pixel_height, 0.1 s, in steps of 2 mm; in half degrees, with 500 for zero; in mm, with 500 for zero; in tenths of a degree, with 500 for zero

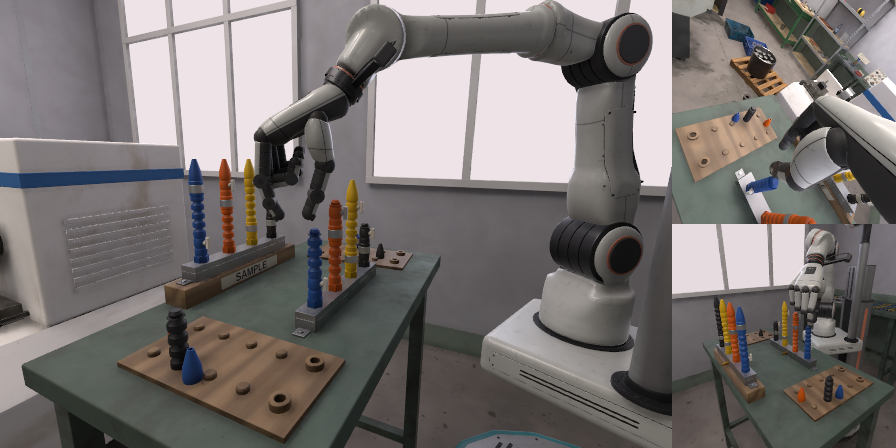R -67 80 512, 1 100 0, -99 1 -11, 12, tips 22 43 177, 22 90 178, 9 63 99, -14 58 88, -31 57 80. Base. Camera 1108, 0 20 98, 100 -1 0

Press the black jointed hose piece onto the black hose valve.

R264216510500512500508t500494500i499505501m500500503r500498504l500500502 B500500500
